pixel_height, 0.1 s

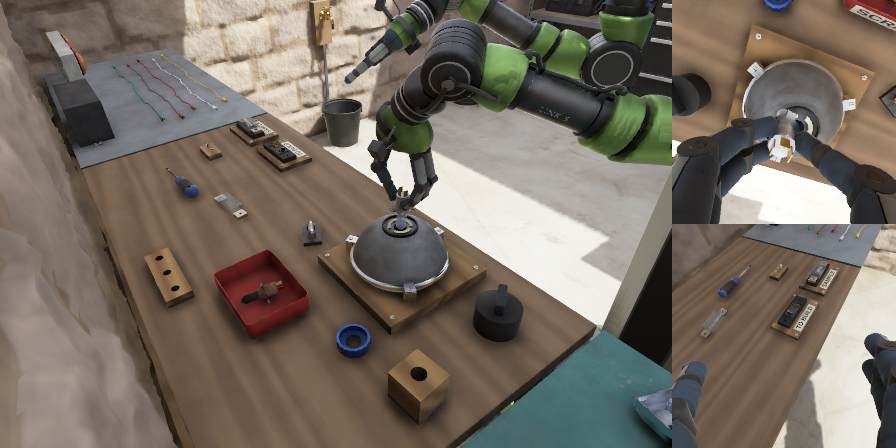R 40 306 1003, -70 65 30, 39 0 92, 126, tips 0 -75 146, 12 74 147, -12 74 147. L 81 394 603, 0 100 0, -74 0 67, 12, tips 0 16 145, 12 -13 146, -12 -14 146. Camera 589, -4 59 80, 100 7 0

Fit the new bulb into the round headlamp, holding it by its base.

R362066283 L399183194501491500488t500491497i500507497m500508497
